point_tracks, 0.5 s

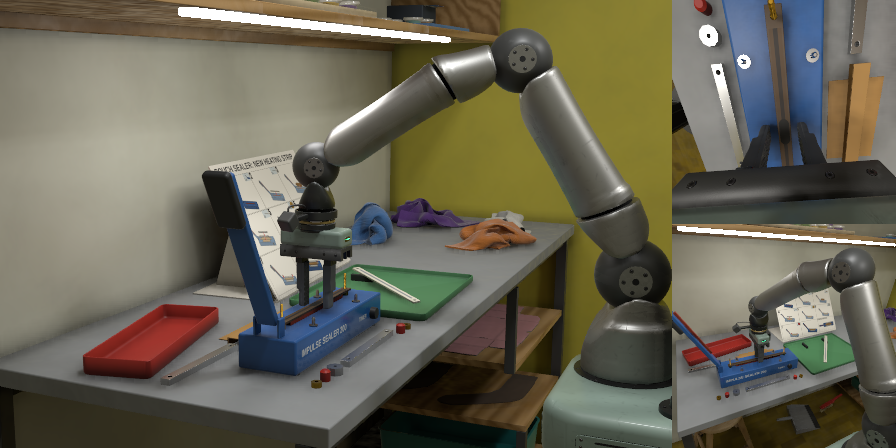R -33 125 1509, 0 99 16, -91 -7 41, 33. Camera 452, 1 -99 -17
0: (315.1, 227.3, 1.490)
1: (329.5, 300.1, 1.499)
2: (300.8, 296.7, 1.520)

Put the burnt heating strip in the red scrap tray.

0: (314.9, 225.7, 1.489)
1: (320.3, 297.5, 1.505)
2: (309.4, 296.2, 1.513)
